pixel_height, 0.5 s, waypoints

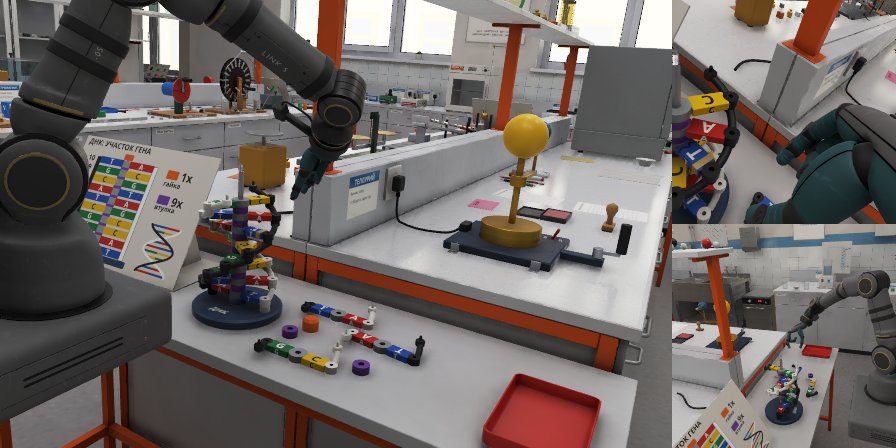R -45 216 960, -40 91 11, 28 1 96, 25, tips 13 13 104, 13 65 105, 5 37 62. Base. Camera 487, 2 27 96, 100 -7 0

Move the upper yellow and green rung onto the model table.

R246150319500439501501t500500500i500500500m500500500 B500500500
